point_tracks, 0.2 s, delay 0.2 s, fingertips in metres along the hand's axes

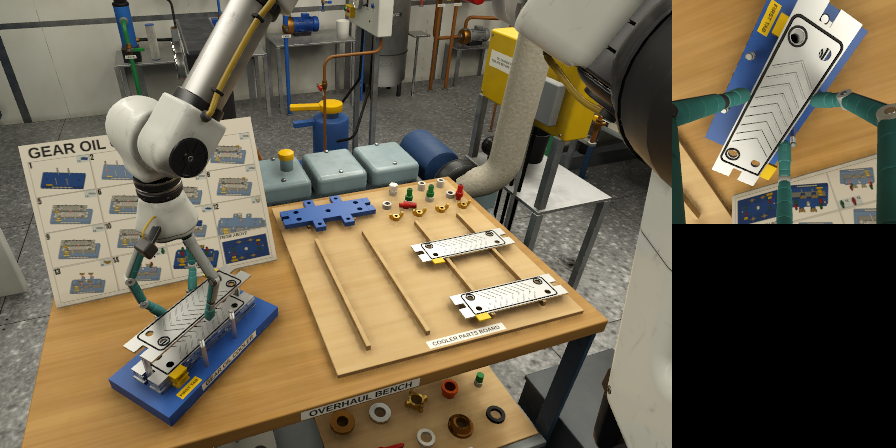R -238 125 757, -1 82 57, -86 -29 41, 68, tips 0 -46 199, 32 20 199, -33 20 199. Base. Camera 1483, 1 -83 -56
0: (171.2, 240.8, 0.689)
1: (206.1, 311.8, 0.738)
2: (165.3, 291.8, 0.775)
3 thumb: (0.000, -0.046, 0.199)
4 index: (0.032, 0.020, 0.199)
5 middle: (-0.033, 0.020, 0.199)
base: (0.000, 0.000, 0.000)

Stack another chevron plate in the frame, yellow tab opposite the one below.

0: (171.9, 242.5, 0.690)
1: (203.0, 311.4, 0.743)
2: (169.3, 294.8, 0.773)
3 thumb: (0.000, -0.036, 0.198)
4 index: (0.028, 0.011, 0.198)
5 middle: (-0.030, 0.012, 0.199)
